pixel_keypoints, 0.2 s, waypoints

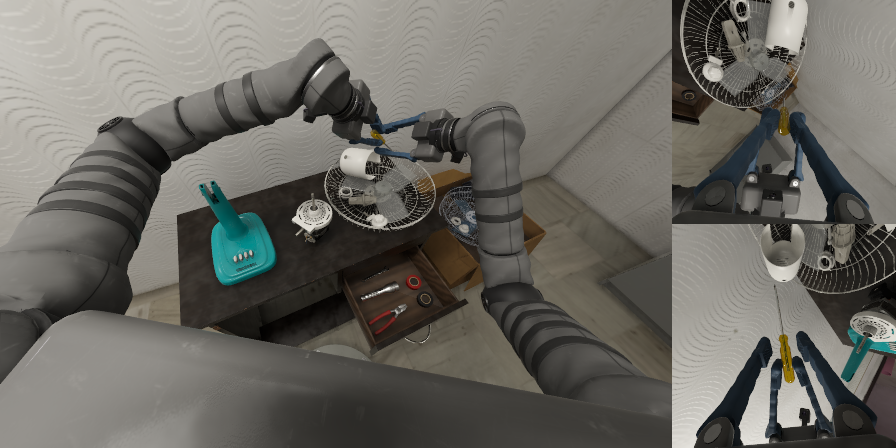R 127 -219 587, -59 -24 77, -23 97 12, 40. L 102 -222 562, 52 2 85, 22 -97 -12, 13. Camera 942, 0 -58 -81

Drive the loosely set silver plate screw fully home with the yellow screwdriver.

R592369486 L518336499540361501539373498
